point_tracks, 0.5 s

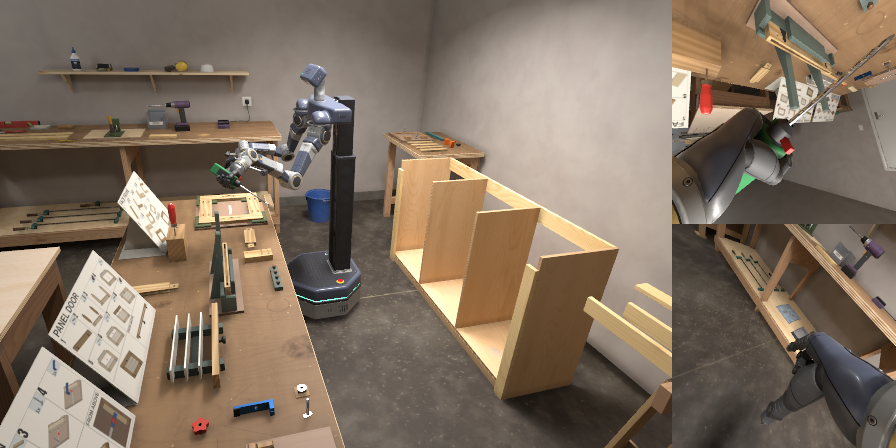R -694 -328 2730, -13 90 42, -74 -37 57, 72, tips 15 -12 123, 15 105 124, 6 43 74, -10 40 66, -21 39 60. L -428 -178 1660, 2 6 -100, 46 -89 -5, 0, tips 16 -37 119, 17 -52 123, 5 -43 120, -12 -46 120, -29 -56 109. Base. Camera 924, 3 -91 -42
0: (229.9, 155.4, 2.680)
1: (233.6, 175.2, 2.704)
2: (225.3, 171.0, 2.756)
3: (0.015, -0.012, 0.123)
4: (0.015, 0.105, 0.124)
5: (0.006, 0.043, 0.074)
6: (-0.010, 0.040, 0.066)
7: (-0.021, 0.039, 0.060)
10: (234.6, 179.8, 1.780)
11: (229.0, 176.3, 1.660)
12: (226.7, 180.8, 1.661)
13: (0.016, -0.037, 0.119)
14: (0.017, -0.052, 0.123)
15: (0.005, -0.043, 0.120)
16: (-0.012, -0.046, 0.120)
17: (-0.029, -0.056, 0.109)
base: (0.000, 0.000, 0.000)

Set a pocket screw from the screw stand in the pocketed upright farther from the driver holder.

0: (229.9, 156.8, 2.684)
1: (233.7, 176.6, 2.708)
2: (225.4, 172.4, 2.760)
3: (0.015, -0.013, 0.123)
4: (0.015, 0.105, 0.123)
7: (-0.020, 0.038, 0.059)
10: (234.8, 181.4, 1.783)
11: (229.2, 178.2, 1.663)
12: (227.0, 182.6, 1.664)
13: (0.016, -0.058, 0.111)
14: (0.020, -0.035, 0.116)
15: (0.005, -0.043, 0.119)
16: (-0.012, -0.045, 0.120)
17: (-0.028, -0.053, 0.108)
